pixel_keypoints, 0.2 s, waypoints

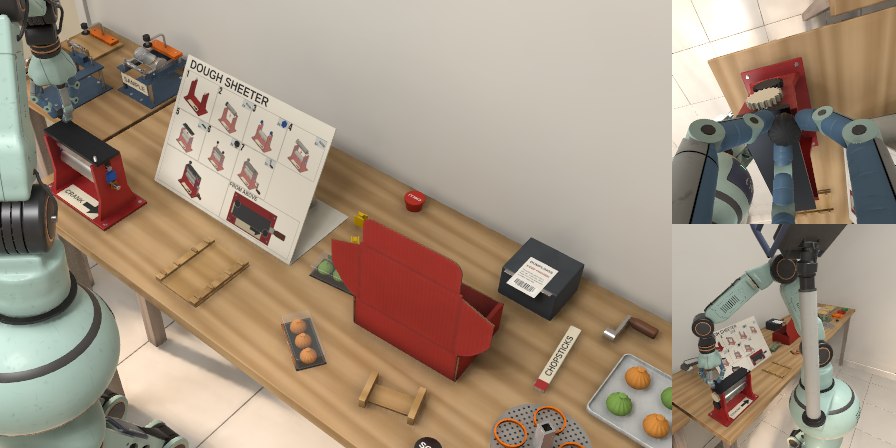R -589 -242 1782, 0 73 68, 100 -6 7, 22, tips 0 -18 146, 17 10 145, -17 9 146. Base. Camera 2076, 0 -73 -69

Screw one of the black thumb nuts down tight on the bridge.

R217259500224328503234333497t500521489i475488484m525486484 B500500500
